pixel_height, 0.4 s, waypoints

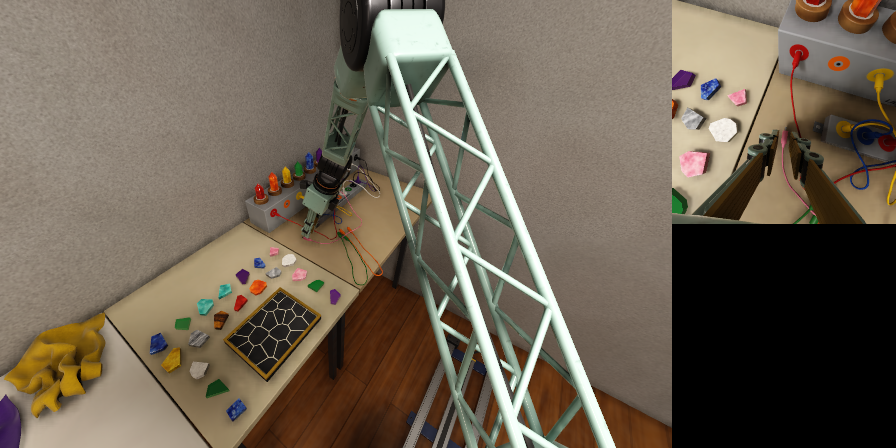R -109 713 815, -31 94 14, 44 1 90, 22. Base. Head -2 40. Camera 774, 0 64 77, 100 0 0

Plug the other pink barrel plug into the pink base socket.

R307235029501500500500 B500500500
